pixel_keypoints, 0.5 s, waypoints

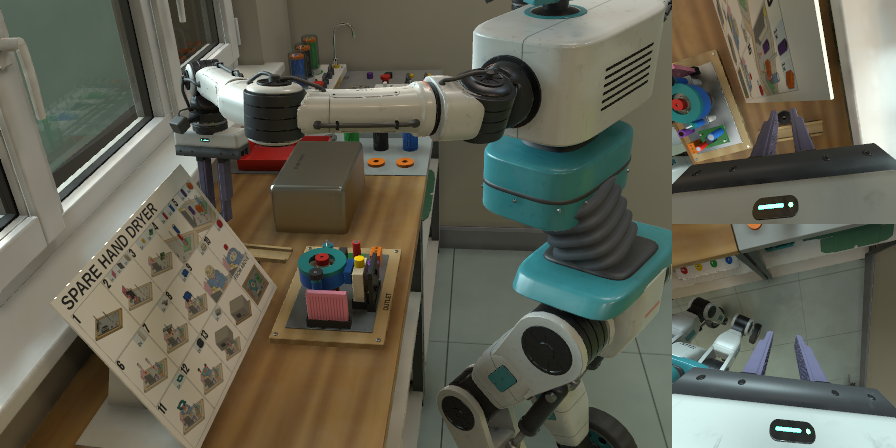R 443 -344 1646, 7 86 50, 49 -46 74, 40. L -224 -20 1317, 3 92 38, -95 -9 30, 22. Base. Camera 764, -8 -86 -50

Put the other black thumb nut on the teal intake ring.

R686209500 L462405462457497464474500463 B500500500
